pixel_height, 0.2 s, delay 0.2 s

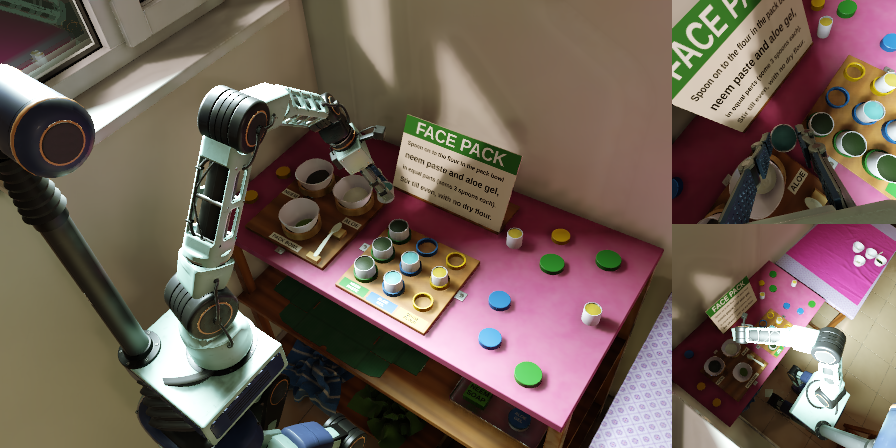R -25 1041 1105, 40 91 8, 19 0 -98, 41. Base. Camera 1146, -10 72 69, 99 13 0

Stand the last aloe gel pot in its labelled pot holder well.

R410207104500500500495 B500500500
